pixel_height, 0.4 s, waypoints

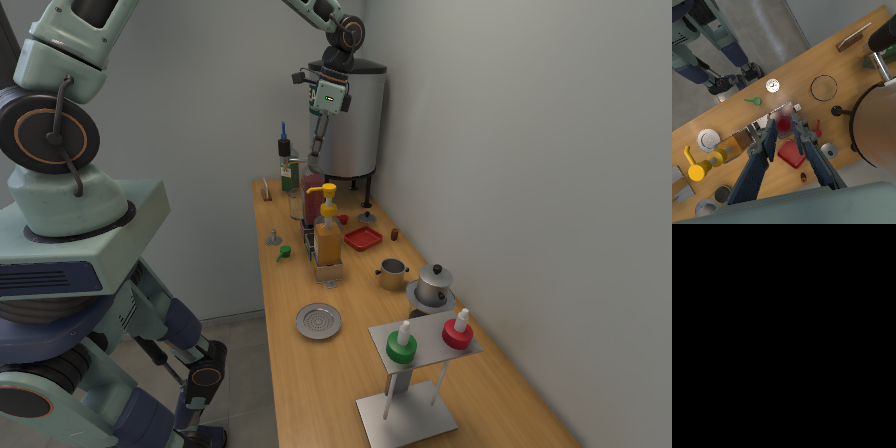R -46 261 766, -23 97 0, -1 0 100, 26. Base. Camera 510, 2 52 86, 100 -4 0

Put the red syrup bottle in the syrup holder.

R312160238500500500487 B500500500
